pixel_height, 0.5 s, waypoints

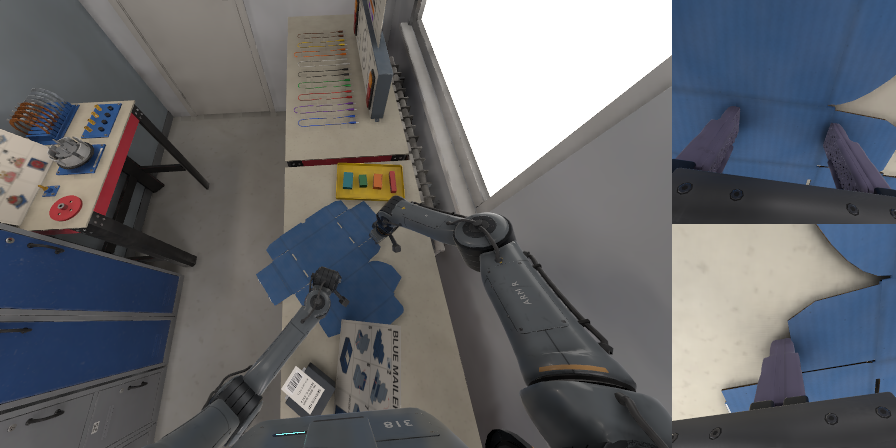R 180 912 311, -2 100 1, -81 -1 -59, 0. L -37 908 119, -3 100 6, -83 1 -55, 85. Base. Head -4 67. Camera 924, 0 92 39, 100 0 0

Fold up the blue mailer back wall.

R375240027505499516501 L326284014500500501501 B500500500
